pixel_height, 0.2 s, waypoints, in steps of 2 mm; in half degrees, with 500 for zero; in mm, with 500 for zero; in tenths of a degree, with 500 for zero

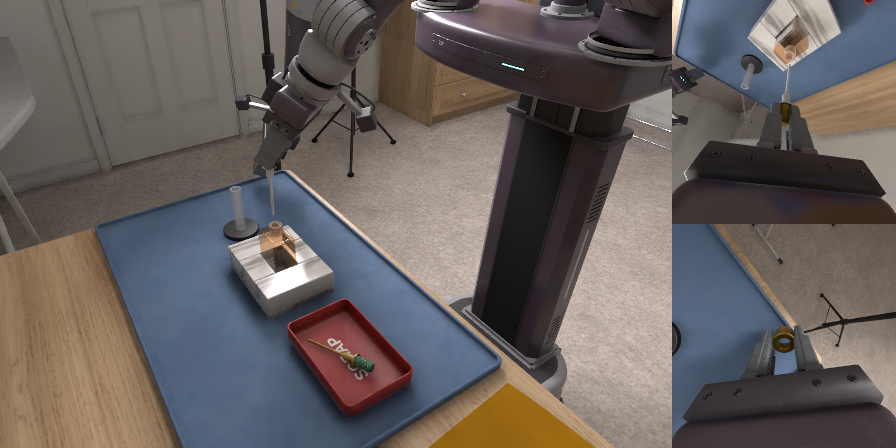R -172 514 970, -46 86 22, -6 -27 96, 29. L -100 327 646, -50 85 17, -33 -1 -94, 13. Base. Camera 1323, -1 57 82, 100 1 0

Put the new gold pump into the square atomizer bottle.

R260163404500500500471 L269159494500500500487 B500500500
